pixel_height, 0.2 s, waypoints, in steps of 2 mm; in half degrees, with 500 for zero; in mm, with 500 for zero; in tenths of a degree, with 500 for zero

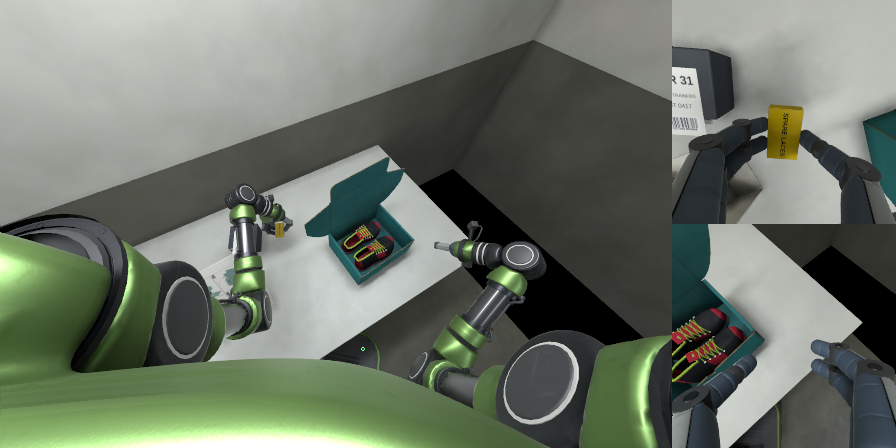R 382 686 315, 6 85 53, 99 -1 -11, 59, tips 0 -39 145, 12 37 147, -12 37 146. L -228 790 434, 0 100 1, 99 0 11, 30, tips 0 24 145, 12 -24 146, -12 -23 146. Base. Camera 1723, 0 86 50, 100 0 0

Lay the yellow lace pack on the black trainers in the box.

R449244518499500500501t500499500i500500500m500500500 L290253476499500500485t500492497i500506498m500507498 B500501500
